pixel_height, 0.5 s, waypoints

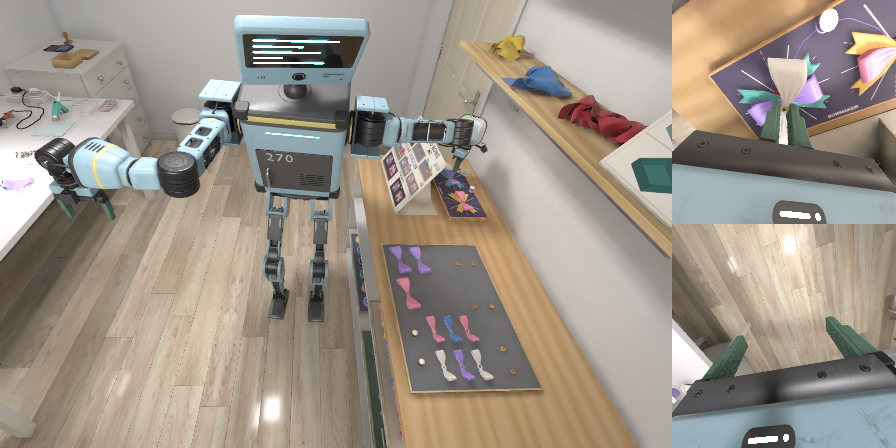R -682 742 757, 0 100 0, 100 0 -4, 110. L 649 883 1357, 0 100 0, -57 0 -82, 11. Base. Camera 969, 6 69 72, 100 -8 0

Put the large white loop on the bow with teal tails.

R090214227 L454169079500500500489 B500500500
